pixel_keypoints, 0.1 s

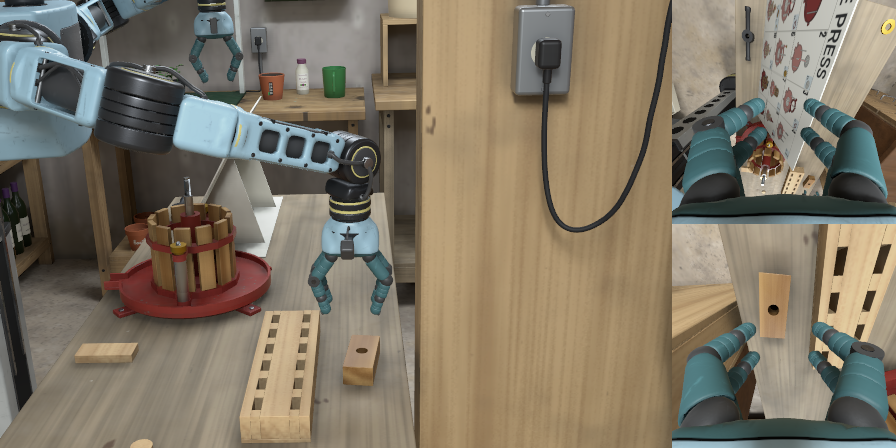R 23 114 1165, 2 94 34, -100 0 6, 57, tips 19 -37 131, 19 37 131, -19 37 131, -19 -37 131. L -258 -325 1696, 3 94 33, 99 -8 14, 40, tips 18 28 131, 19 -28 131, -19 -28 131, -19 28 131. Base. Camera 596, -3 -94 -33

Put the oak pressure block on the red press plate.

R525543496554656492499652499t500500500i500500500m500500500r500500500 L377191500397275500367277500i500499500m500500500r500500500 B500500500
